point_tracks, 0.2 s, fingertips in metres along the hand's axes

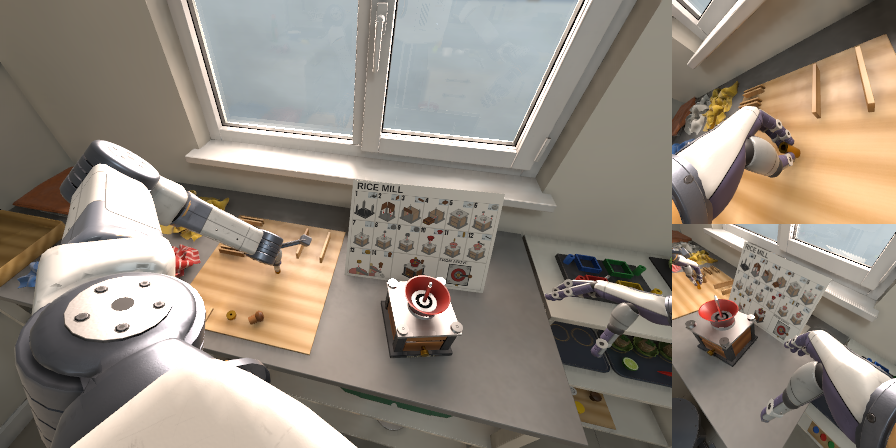R 469 191 567, -43 70 57, -17 -68 71, 96, tips 15 -12 123, 21 106 124, 4 106 125, -13 107 122, -28 104 102. L -184 125 894, 0 73 69, 29 66 -70, 9, tips 15 -33 124, 24 -56 126, 6 -58 125, -10 -40 58, -21 -40 53. Base. Camera 754, 0 -72 -69
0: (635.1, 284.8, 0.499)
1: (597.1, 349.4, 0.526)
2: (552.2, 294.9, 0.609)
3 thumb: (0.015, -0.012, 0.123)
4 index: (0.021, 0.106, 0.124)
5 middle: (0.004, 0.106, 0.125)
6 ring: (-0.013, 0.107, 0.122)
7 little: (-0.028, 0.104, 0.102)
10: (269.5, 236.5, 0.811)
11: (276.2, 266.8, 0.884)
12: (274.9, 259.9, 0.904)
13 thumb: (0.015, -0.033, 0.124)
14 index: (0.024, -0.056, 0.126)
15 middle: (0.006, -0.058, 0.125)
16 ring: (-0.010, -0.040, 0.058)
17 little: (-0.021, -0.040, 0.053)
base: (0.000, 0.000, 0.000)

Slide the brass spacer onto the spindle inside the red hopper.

0: (635.3, 284.9, 0.499)
1: (597.3, 349.6, 0.526)
2: (552.3, 295.0, 0.608)
10: (269.7, 230.5, 0.792)
11: (276.4, 260.9, 0.867)
12: (275.4, 256.0, 0.881)
13 thumb: (0.017, -0.045, 0.120)
14 index: (0.022, -0.049, 0.123)
15 middle: (0.006, -0.053, 0.123)
17 little: (-0.021, -0.041, 0.052)
